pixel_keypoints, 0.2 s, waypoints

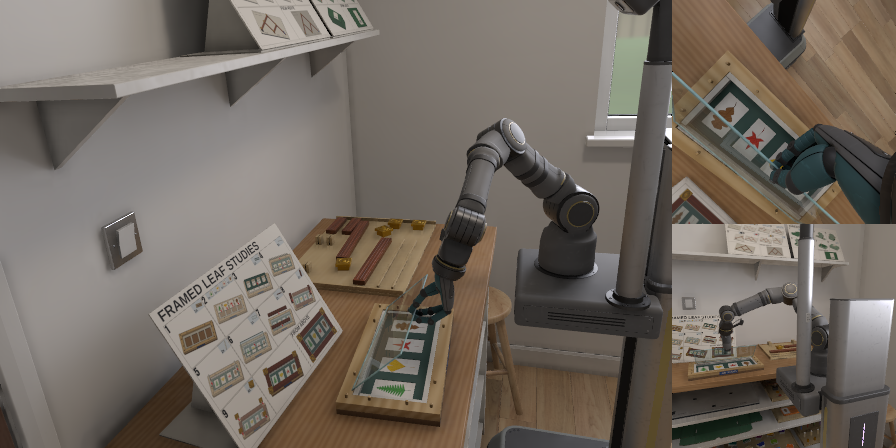R 162 179 1121, -76 48 43, 55 83 6, 0, tips 12 34 104, 18 43 105, 4 45 105. Base. Camera 702, -7 -93 -36

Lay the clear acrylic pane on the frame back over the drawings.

R625593499572624499578635499t502517493i499491496m500496498 B500500500
